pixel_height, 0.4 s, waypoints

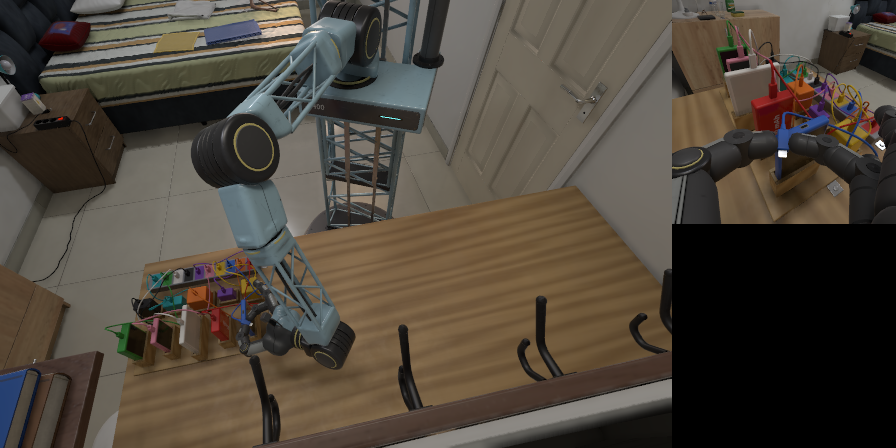R -281 852 292, -88 36 32, 34 1 94, 9, tips 0 -18 158, 30 102 173, 0 14 161, -30 102 173. Camera 1016, -3 81 58, 100 4 0

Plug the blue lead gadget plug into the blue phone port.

R245321164500500500506t500496500i500500500m500504500r500500500
